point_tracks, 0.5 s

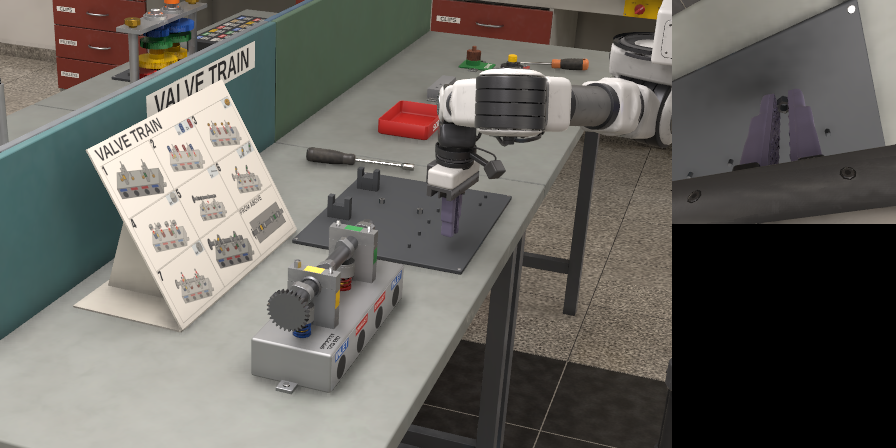R 198 6 1945, -3 91 41, -52 33 -79, 9. Base. Camera 1671, 3 -92 -39
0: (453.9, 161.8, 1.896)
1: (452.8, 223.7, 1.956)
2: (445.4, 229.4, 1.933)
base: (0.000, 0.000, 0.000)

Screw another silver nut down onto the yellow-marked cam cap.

0: (434.5, 144.8, 1.802)
1: (431.1, 211.0, 1.859)
2: (428.9, 215.5, 1.841)
